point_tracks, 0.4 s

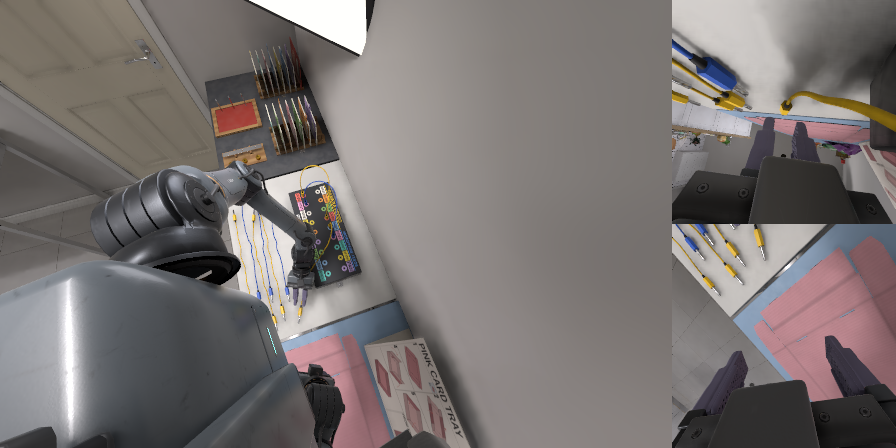R -85 434 651, -27 31 91, 95 26 20, 94. L -142 306 897, -8 96 28, 99 10 -4, 24. Head 64 68. Camera 994, 0 -37 -93
0: (313.2, 389.3, 0.542)
1: (285.7, 371.8, 0.640)
2: (324.3, 376.9, 0.662)
10: (300.3, 273.2, 0.864)
11: (304.5, 301.1, 0.896)
12: (293.7, 299.8, 0.898)
head: (1.117, 1.187)

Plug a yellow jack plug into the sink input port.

0: (313.3, 389.1, 0.542)
1: (285.8, 371.6, 0.640)
2: (324.4, 376.7, 0.662)
10: (300.3, 281.0, 0.879)
11: (304.4, 308.0, 0.911)
12: (293.7, 306.8, 0.913)
